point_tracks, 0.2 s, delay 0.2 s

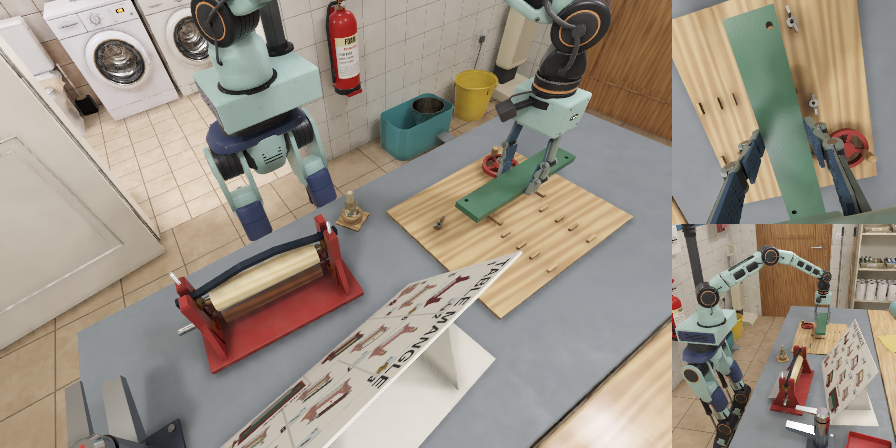R 369 -98 661, 11 66 75, -52 -60 61, 55. Base. Camera 1407, -11 -65 -75
0: (538.8, 121.8, 0.571)
1: (534.7, 184.3, 0.638)
2: (502.5, 165.4, 0.684)
base: (0.000, 0.000, 0.000)

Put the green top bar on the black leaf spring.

0: (516.6, 130.8, 0.512)
1: (511.9, 197.2, 0.581)
2: (482.8, 177.9, 0.621)
